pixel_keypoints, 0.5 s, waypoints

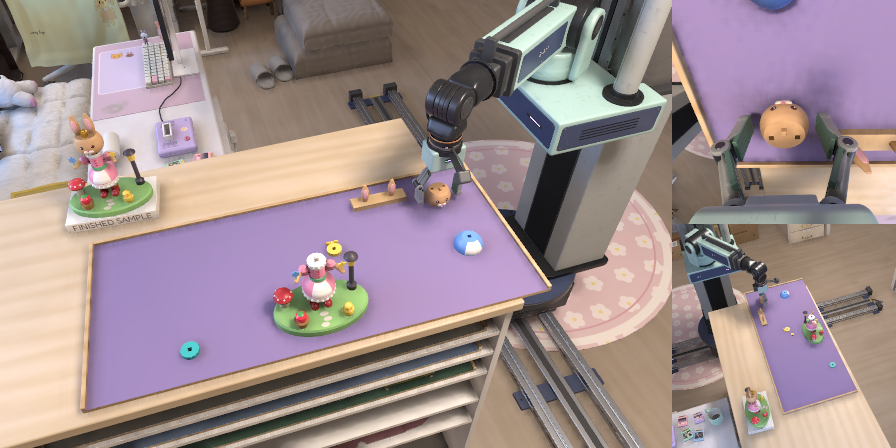R 218 -65 1170, 4 70 71, -95 24 -19, 74. Base. Camera 1669, -4 -70 -71

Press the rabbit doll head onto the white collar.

R606388502611451499588458505
